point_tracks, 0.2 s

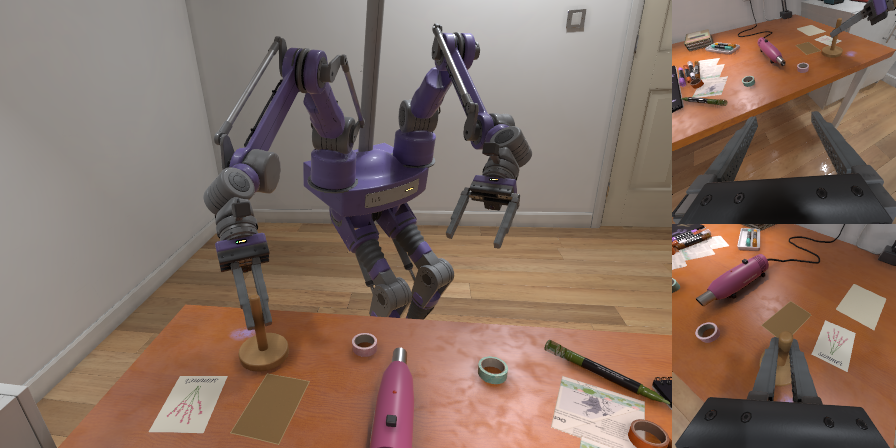R -120 147 659, 30 85 -43, -94 19 -28, 15. L 262 23 812, -47 78 -42, -81 -18 56, 80. Camera 464, -7 -91 -40
0: (241.6, 250.0, 0.711)
1: (268.6, 315.5, 0.664)
2: (246.2, 321.2, 0.654)
10: (492.6, 188.3, 0.863)
11: (447.8, 230.1, 0.840)
12: (499.9, 240.5, 0.784)

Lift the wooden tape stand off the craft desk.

0: (242.8, 242.3, 0.708)
1: (265.3, 308.5, 0.659)
2: (252.4, 311.8, 0.654)
10: (492.6, 188.2, 0.863)
11: (447.8, 230.0, 0.840)
12: (499.8, 240.4, 0.784)
